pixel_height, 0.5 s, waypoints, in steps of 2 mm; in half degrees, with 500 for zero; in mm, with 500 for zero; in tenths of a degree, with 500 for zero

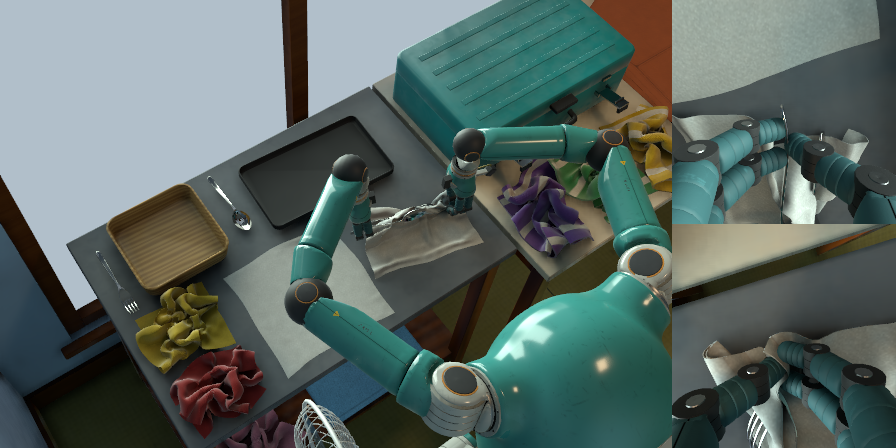R 319 1668 1079, 0 100 -3, 36 -2 -93, 0, tips 0 -7 146, 12 4 147, -12 3 147. L 95 1636 994, 15 99 1, -23 2 97, 0, tips 0 9 144, 12 -6 145, -12 -4 145. Base. Camera 2466, 2 85 52, 100 -2 0

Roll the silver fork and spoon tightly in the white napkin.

R453206397499500499500t500527484i500480488m500477487 L356229415500500500500t500476487i500520489m500523486 B500500500
